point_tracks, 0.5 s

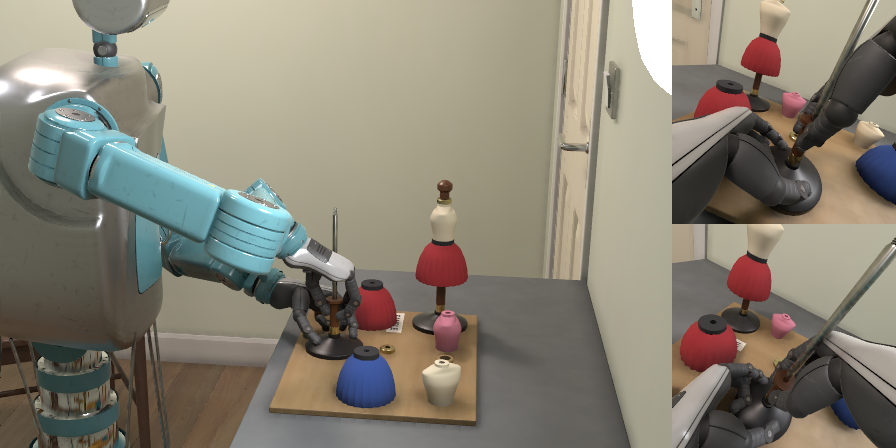R -4 138 1763, 6 84 54, 97 8 -24, 8, tips 14 36 124, 25 57 125, 7 60 124. L -4 184 1782, 36 70 -61, -91 13 -40, 33, tips 18 -14 124, 16 -80 125, 6 -44 73. Base. Camera 1504, 1 -96 -29
0: (327.8, 246.8, 1.699)
1: (324.3, 307.1, 1.766)
2: (340.7, 308.8, 1.760)
3: (0.014, 0.036, 0.124)
4: (0.025, 0.057, 0.125)
5: (0.007, 0.060, 0.124)
10: (306.9, 281.3, 1.855)
11: (317.7, 337.5, 1.772)
12: (346.8, 332.2, 1.792)
13: (0.018, -0.014, 0.124)
14: (0.016, -0.080, 0.125)
15: (0.006, -0.044, 0.073)
base: (0.000, 0.000, 0.000)

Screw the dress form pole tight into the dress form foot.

0: (321.5, 245.5, 1.704)
1: (327.9, 306.6, 1.768)
2: (337.9, 309.3, 1.757)
3: (0.017, 0.049, 0.120)
4: (0.023, 0.051, 0.123)
5: (0.006, 0.053, 0.122)
10: (306.7, 283.4, 1.857)
11: (316.8, 340.1, 1.774)
12: (346.5, 334.8, 1.795)
13: (0.015, -0.014, 0.124)
14: (0.015, -0.080, 0.125)
15: (0.006, -0.044, 0.072)
